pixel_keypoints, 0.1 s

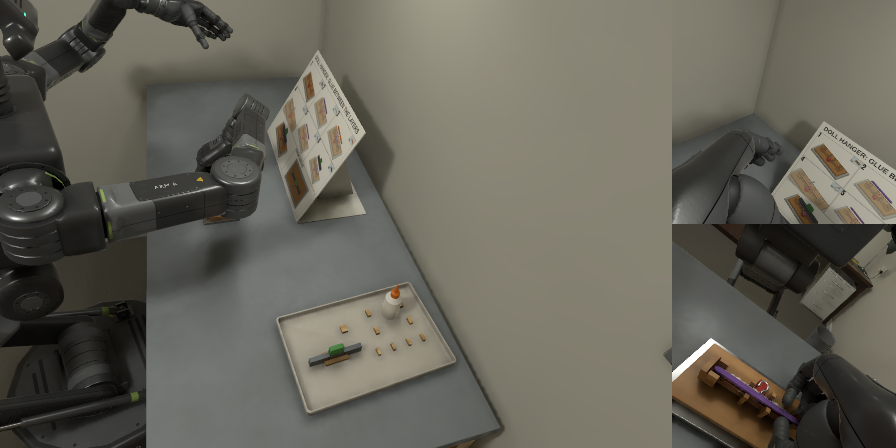R -321 -109 1177, -9 72 68, -95 14 -27, 5, tips 18 32 107, 18 61 108, 7 44 71, -10 40 62, -22 40 56. L -302 -472 1112, 68 68 28, -30 60 -74, 96, tips 15 12 123, 21 -106 124, 4 -106 125, -13 -107 122, -28 -104 102. Base. Camera 818, 9 -70 -71

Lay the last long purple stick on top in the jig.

R375379496383434495376436497t500500500i500499500m500500502r500500502l500500501 L344163500 B500500500
